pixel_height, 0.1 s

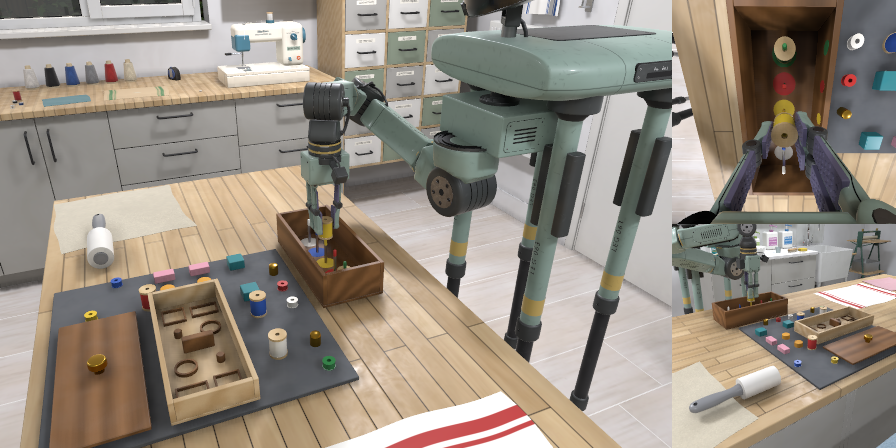R -22 476 960, 0 100 0, -92 0 -39, 28. Base. Camera 585, 0 45 89, 100 0 0

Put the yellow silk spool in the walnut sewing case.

R325221105500500500494 B500500500
